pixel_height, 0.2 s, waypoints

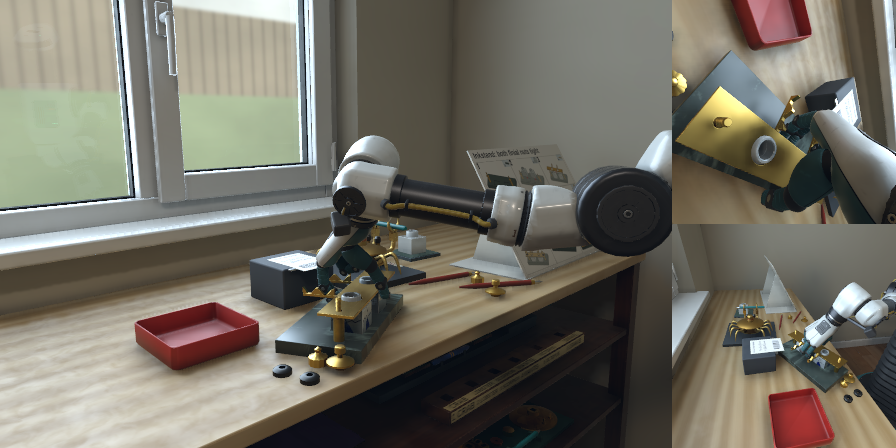R 32 260 812, 41 89 20, -83 27 48, 70, tips 15 4 125, 24 89 126, 7 89 126, -10 40 66, -21 39 60. Base. Camera 317, 0 18 98, 100 2 0

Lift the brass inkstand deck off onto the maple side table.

R359287067497499505500t500500500i500500500m500500500r500500500l500500500 B500500500
